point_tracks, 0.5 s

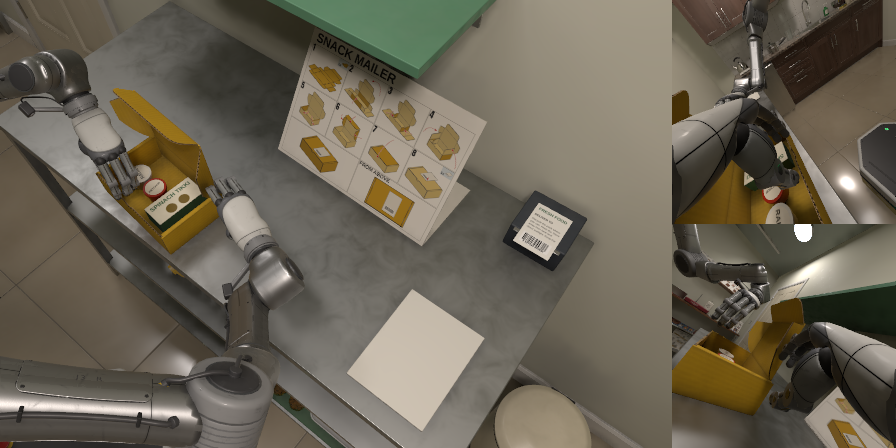R -228 -35 1102, -39 -23 89, -31 -88 -36, 52, tips 13 18 134, 26 88 136, 7 83 136, -11 84 131. L -457 -84 1117, 2 69 72, -67 -52 53, 55, tips 13 -15 135, 25 -85 136, 6 -86 136, -11 -86 132. Base. Camera 1872, 0 -53 -85
0: (235.4, 219.0, 0.995)
1: (228.8, 221.3, 1.115)
2: (215.1, 189.8, 1.090)
3: (0.013, 0.018, 0.134)
4: (0.026, 0.088, 0.136)
5: (0.007, 0.083, 0.136)
6: (-0.011, 0.084, 0.131)
10: (91.5, 134.5, 1.030)
11: (103.4, 173.4, 1.136)
12: (120.1, 191.1, 1.097)
13: (0.013, -0.015, 0.135)
14: (0.025, -0.085, 0.136)
15: (0.006, -0.086, 0.136)
16: (-0.011, -0.086, 0.132)
base: (0.000, 0.000, 0.000)

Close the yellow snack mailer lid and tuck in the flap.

0: (256.5, 194.2, 0.974)
1: (222.1, 201.4, 1.069)
2: (215.4, 165.3, 1.041)
3: (0.013, 0.016, 0.134)
4: (0.025, 0.086, 0.136)
5: (0.007, 0.085, 0.136)
6: (-0.011, 0.086, 0.131)
10: (66.1, 81.9, 1.087)
11: (86.0, 141.0, 1.149)
12: (99.0, 137.3, 1.096)
13: (0.013, -0.015, 0.134)
14: (0.025, -0.086, 0.136)
15: (0.006, -0.086, 0.135)
